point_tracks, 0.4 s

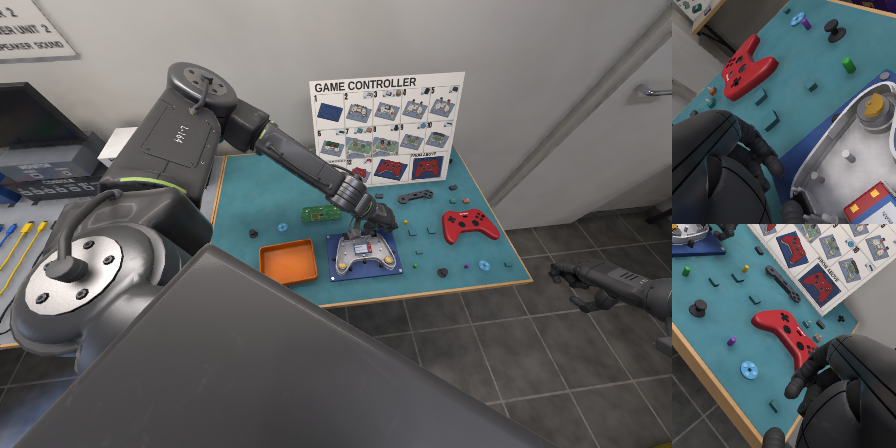R 445 131 441, 0 52 85, -36 -80 49, 15, tips 14 20 91, 14 59 91, 5 37 63, -8 34 56, -17 33 50. L 118 25 624, 0 52 85, -99 12 -7, 12, tips 14 -22 91, 14 -57 92, 5 -37 62, -8 -34 55, -18 -33 50. Base. Head 29 59. Camera 568, 0 -52 -85
0: (629.8, 268.8, 0.338)
1: (569.0, 298.4, 0.432)
2: (554.0, 281.6, 0.449)
3: (0.014, 0.020, 0.091)
4: (0.014, 0.059, 0.091)
5: (0.005, 0.037, 0.063)
6: (-0.008, 0.034, 0.056)
7: (-0.017, 0.033, 0.050)
10: (385.8, 207.0, 0.521)
11: (371.8, 232.7, 0.623)
12: (383.0, 231.3, 0.625)
13: (0.014, -0.022, 0.091)
14: (0.014, -0.057, 0.092)
15: (0.005, -0.037, 0.062)
16: (-0.008, -0.034, 0.055)
17: (-0.018, -0.033, 0.050)
base: (0.000, 0.000, 0.000)
head: (0.502, 1.024)

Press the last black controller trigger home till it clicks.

0: (630.2, 268.9, 0.338)
1: (569.3, 298.5, 0.432)
2: (554.2, 281.6, 0.449)
4: (0.014, 0.058, 0.091)
7: (-0.017, 0.033, 0.049)
10: (387.7, 191.4, 0.515)
11: (373.6, 221.4, 0.614)
12: (384.1, 217.4, 0.620)
16: (-0.008, -0.034, 0.056)
